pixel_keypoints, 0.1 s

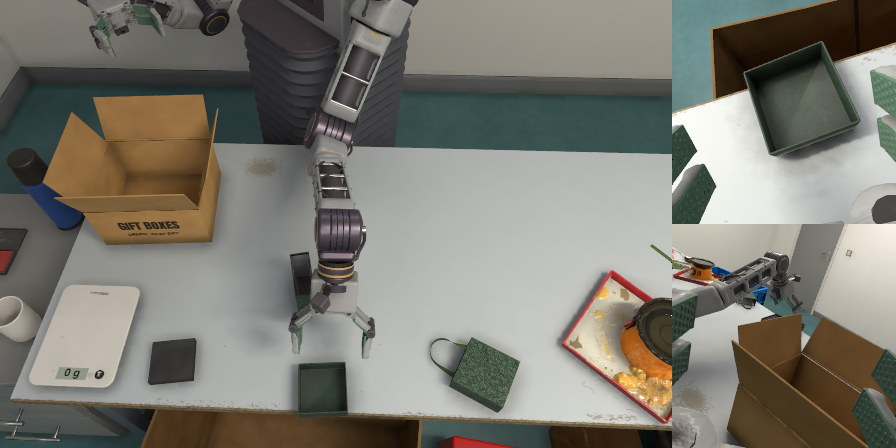R -447 -417 1085, 63 67 -39, -77 52 -36, 112. L -9 230 894, -5 96 28, -100 -6 3, 112. Camera 968, -1 -57 -82

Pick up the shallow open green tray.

R277181500327204500273238500 L485612501450697507521697511
